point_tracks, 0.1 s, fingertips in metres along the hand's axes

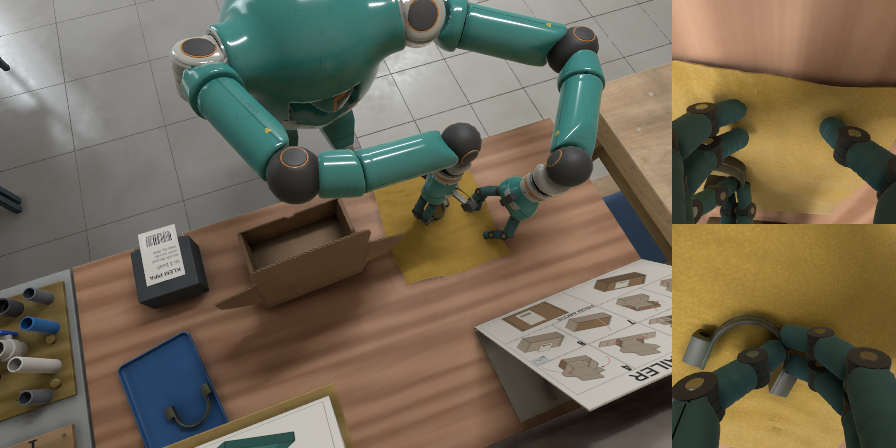R 209 -23 916, -5 51 86, -71 59 -39, 0, tips 0 -7 144, 12 5 146, -12 6 146. L 331 -8 914, -35 40 85, 33 90 -29, 50, tips 0 34 146, 12 -34 146, -12 -33 146. Base. Camera 1646, 1 -36 -93
0: (441.5, 181.1, 0.813)
1: (429.7, 210.3, 0.920)
2: (424.3, 215.4, 0.912)
3 thumb: (0.000, -0.007, 0.144)
4 index: (0.012, 0.005, 0.146)
5 middle: (-0.012, 0.006, 0.146)
10: (520.4, 195.3, 0.812)
11: (488.0, 233.4, 0.904)
12: (474.7, 205.5, 0.924)
13 thumb: (0.000, 0.034, 0.146)
14 index: (0.012, -0.034, 0.146)
15 middle: (-0.012, -0.033, 0.146)
base: (0.000, 0.000, 0.000)

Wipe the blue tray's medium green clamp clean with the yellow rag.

0: (418.8, 176.7, 0.818)
1: (409.8, 206.2, 0.925)
2: (404.2, 211.3, 0.917)
3 thumb: (0.000, 0.007, 0.137)
4 index: (0.012, -0.008, 0.140)
5 middle: (-0.012, -0.004, 0.141)
10: (517.5, 197.5, 0.822)
11: (485.5, 234.4, 0.915)
12: (472.6, 207.1, 0.934)
13 thumb: (0.000, 0.034, 0.145)
14 index: (0.012, -0.032, 0.147)
